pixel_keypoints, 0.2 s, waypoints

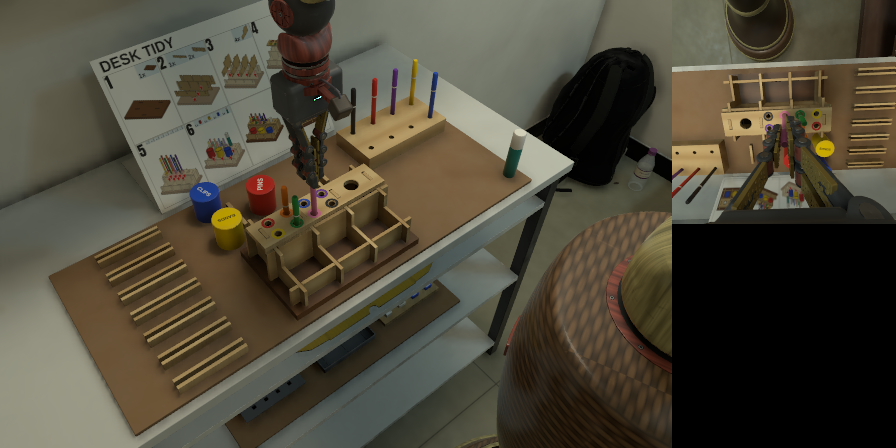R -37 -85 926, 2 68 73, -79 46 -41, 7. Base. Camera 1604, -1 -68 -74

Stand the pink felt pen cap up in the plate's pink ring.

R473348525481434521472441524 B500500500
